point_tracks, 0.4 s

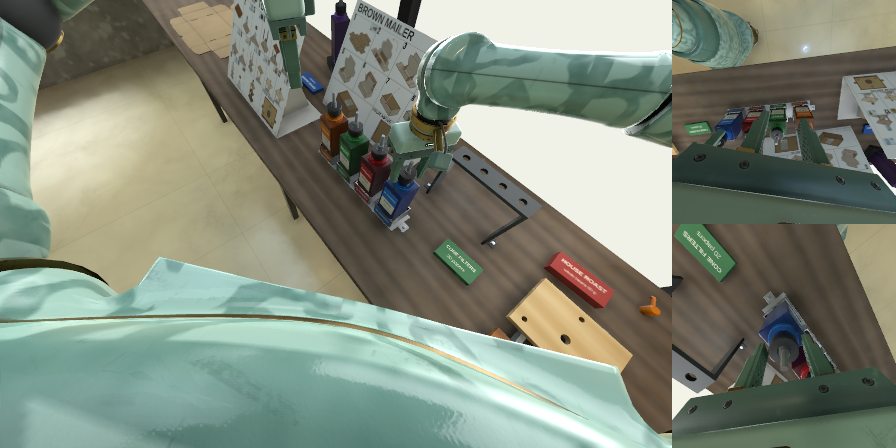R 153 -109 483, 0 44 90, -98 19 -10, 48. L -76 -264 387, 1 43 90, -28 -87 41, 40. Base. Camera 567, 0 -43 -90
0: (426.7, 126.8, 0.375)
1: (420.8, 170.0, 0.487)
2: (391.0, 175.2, 0.480)
10: (273.8, -30.3, 0.279)
11: (287.9, 60.6, 0.400)
12: (294.9, 80.8, 0.375)
base: (0.000, 0.000, 0.000)

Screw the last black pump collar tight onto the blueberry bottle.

0: (426.5, 126.9, 0.375)
1: (411.4, 161.9, 0.496)
2: (399.9, 184.0, 0.470)
10: (273.8, -30.2, 0.279)
11: (287.8, 60.6, 0.400)
12: (294.8, 80.8, 0.375)
